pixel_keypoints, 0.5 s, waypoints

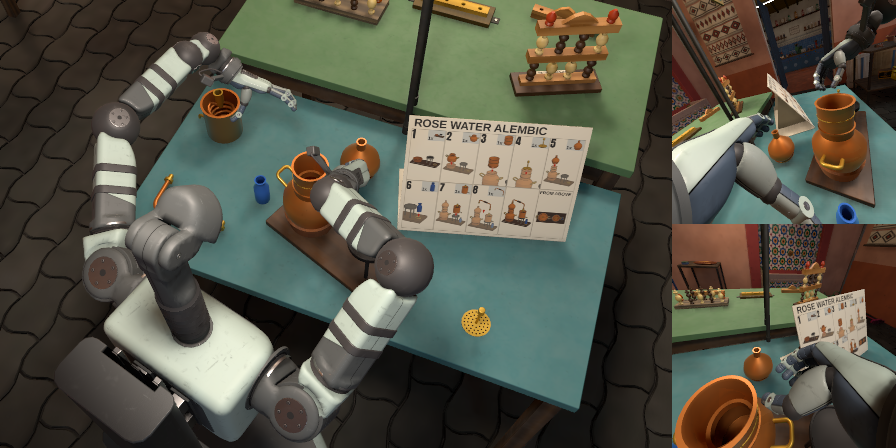R 9 -115 1459, -40 -7 91, 87 -34 35, 31, tips 13 18 104, 18 61 105, 3 61 105, -10 60 102. L -164 -242 1548, 18 89 41, -98 18 3, 81, tips 13 31 89, 18 -110 90, 3 -110 91, -11 -111 88. Base. Camera 1427, 1 -53 -85

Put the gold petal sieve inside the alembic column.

R596514475558514479581500479t500499500i499499500m500500500r500501500 L416264500409347500449336500t500500500i500499501m500500500r501501501 B500500500
